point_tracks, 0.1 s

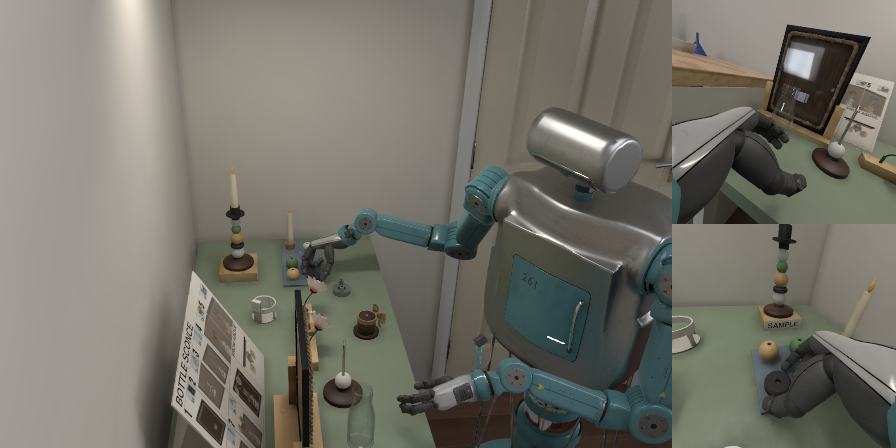R -66 147 1903, -31 95 -2, -85 -26 46, 31, tips 16 15 124, 15 78 125, 6 43 74. L 166 372 1409, -74 19 64, 59 -27 76, 54, tips 15 -12 124, 21 -81 125, 4 -81 125. Base. Camera 1068, 2 -88 -48
0: (325.1, 234.0, 1.905)
1: (319.9, 275.1, 1.891)
2: (305.6, 270.0, 1.914)
3: (0.016, 0.015, 0.124)
4: (0.015, 0.078, 0.125)
5: (0.006, 0.043, 0.074)
10: (457.9, 391.3, 1.332)
11: (418.9, 384.9, 1.437)
12: (402.0, 400.6, 1.381)
13: (0.015, -0.012, 0.124)
14: (0.021, -0.081, 0.125)
15: (0.004, -0.081, 0.125)
base: (0.000, 0.000, 0.000)

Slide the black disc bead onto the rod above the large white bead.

0: (325.1, 234.5, 1.906)
1: (318.9, 275.3, 1.893)
2: (306.7, 270.9, 1.913)
3: (0.015, 0.020, 0.124)
4: (0.015, 0.073, 0.125)
5: (0.006, 0.043, 0.073)
10: (457.6, 391.4, 1.332)
11: (418.7, 385.0, 1.438)
12: (401.8, 400.7, 1.382)
